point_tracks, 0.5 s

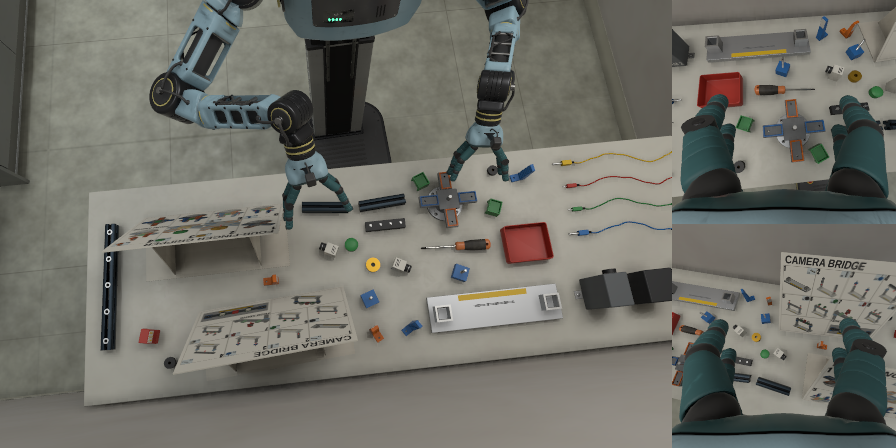R -41 -28 958, 20 82 53, -95 29 -8, 112, tips 19 -66 131, 19 66 131, -19 66 131, -19 -66 131. L 362 -129 1141, 0 85 52, -100 0 -1, 112, tips 19 66 131, 19 -66 131, -19 -66 131, -19 66 131. Base. Camera 1315, 1 -24 -97
0: (302.5, 159.4, 0.894)
1: (345.3, 201.0, 0.963)
2: (286.4, 218.5, 0.953)
3: (0.019, -0.066, 0.131)
4: (0.019, 0.066, 0.131)
5: (-0.019, 0.066, 0.131)
6: (-0.019, -0.066, 0.131)
10: (485.2, 126.9, 1.078)
11: (451.0, 172.2, 1.140)
12: (502.5, 172.3, 1.141)
13: (0.019, 0.066, 0.131)
14: (0.019, -0.066, 0.131)
15: (-0.019, -0.066, 0.131)
16: (-0.019, 0.066, 0.131)
base: (0.000, 0.000, 0.000)

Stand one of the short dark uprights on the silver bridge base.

0: (302.4, 159.4, 0.894)
1: (345.2, 201.0, 0.963)
2: (286.4, 218.6, 0.952)
10: (472.5, 132.6, 1.093)
11: (444.5, 169.0, 1.189)
12: (481.8, 181.9, 1.140)
13: (0.019, 0.048, 0.131)
14: (0.019, -0.048, 0.131)
15: (-0.019, -0.048, 0.131)
16: (-0.019, 0.048, 0.131)
